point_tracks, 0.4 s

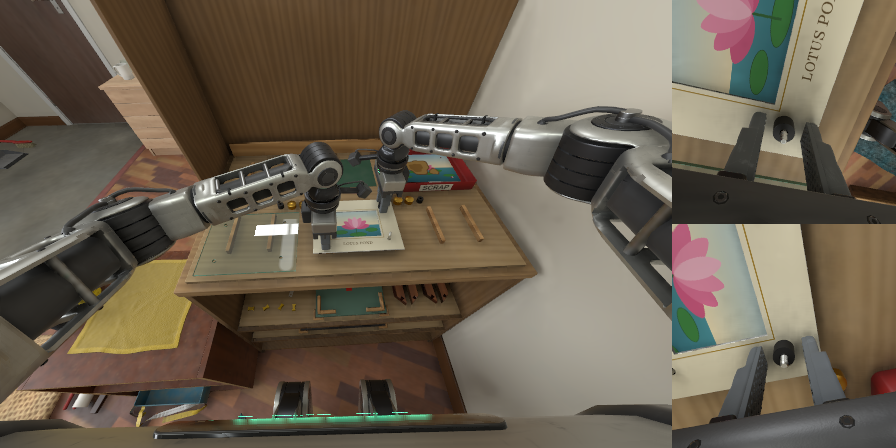R 126 -57 612, 0 64 77, -6 -77 63, 32. L -25 34 538, 0 63 77, 6 77 -63, 32. Base. Camera 1273, 0 -63 -78
0: (389.3, 165.7, 0.520)
1: (383.0, 209.2, 0.596)
2: (379.3, 195.6, 0.629)
10: (322.4, 201.8, 0.445)
11: (325.0, 246.2, 0.522)
12: (324.4, 228.5, 0.555)
base: (0.000, 0.000, 0.000)

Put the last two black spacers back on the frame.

0: (396.3, 149.5, 0.491)
1: (388.6, 197.4, 0.567)
2: (384.5, 183.8, 0.600)
10: (316.6, 183.2, 0.420)
11: (320.2, 232.6, 0.497)
12: (319.9, 214.9, 0.529)
